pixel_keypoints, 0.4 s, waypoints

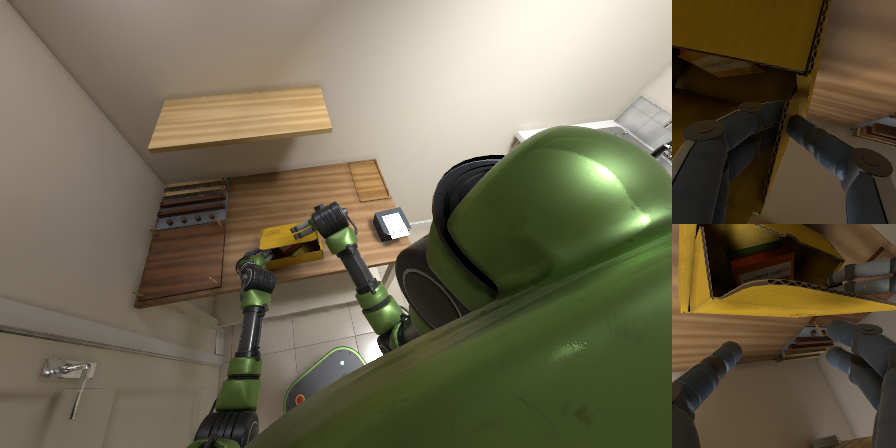R -105 11 826, -61 22 76, -65 42 -64, 66, tips 0 -42 146, 12 41 146, -12 41 146. L -271 94 909, 7 -35 93, -98 14 13, 0, tips 0 10 144, 12 -5 145, -12 -7 146. Base. Head -37 56. Camera 919, 0 -55 -83

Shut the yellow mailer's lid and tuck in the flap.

R476468630465481609449496598t500500500i500500500m500500500 L414560501424537501429536501t500495498i500510494m500504498 B500500500
